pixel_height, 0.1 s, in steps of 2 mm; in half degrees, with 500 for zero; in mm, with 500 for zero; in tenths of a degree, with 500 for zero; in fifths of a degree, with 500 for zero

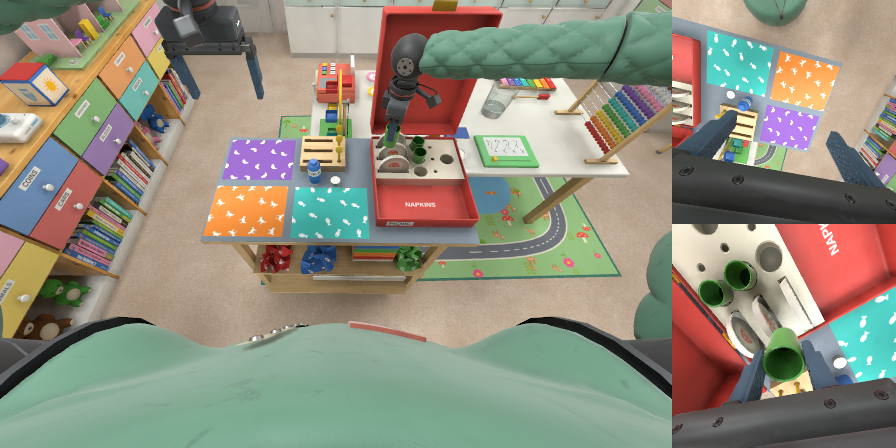R 168 530 610, 0 100 1, -33 1 -94, 43. L -202 295 448, 0 100 0, -100 0 0, 110. Base. Head 0 60. Camera 1458, 0 87 49, 100 0 0

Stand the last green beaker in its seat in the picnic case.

R404134464499516500497 L226090581 B500500500
